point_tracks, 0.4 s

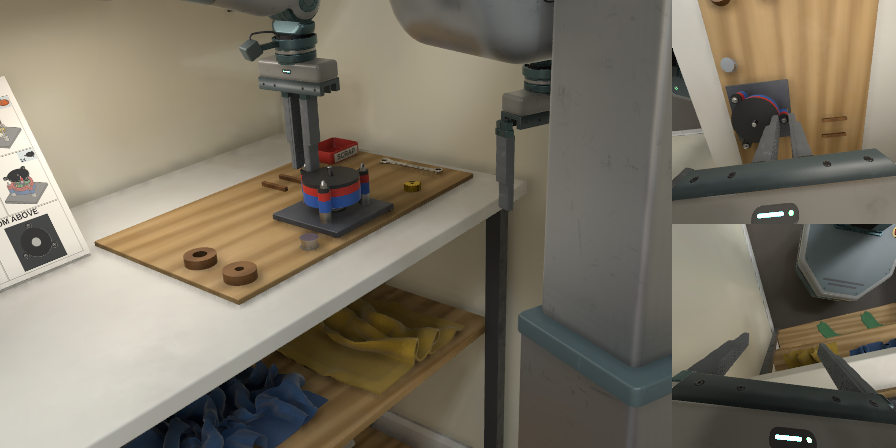R 325 -51 1230, 7 92 39, -89 23 -39, 128. L -49 -101 1261, 7 92 39, -77 -20 60, 17. Base. Camera 486, -7 -92 -39
0: (543.3, 117.2, 1.184)
1: (576.5, 181.2, 1.259)
2: (502.8, 201.1, 1.201)
10: (297.9, 87.4, 1.214)
11: (295.9, 158.8, 1.272)
12: (313.2, 162.2, 1.250)
base: (0.000, 0.000, 0.000)

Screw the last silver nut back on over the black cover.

0: (543.3, 117.4, 1.184)
1: (576.5, 181.4, 1.259)
2: (502.9, 201.4, 1.201)
10: (298.0, 87.6, 1.214)
11: (293.6, 162.7, 1.255)
12: (315.3, 158.6, 1.267)
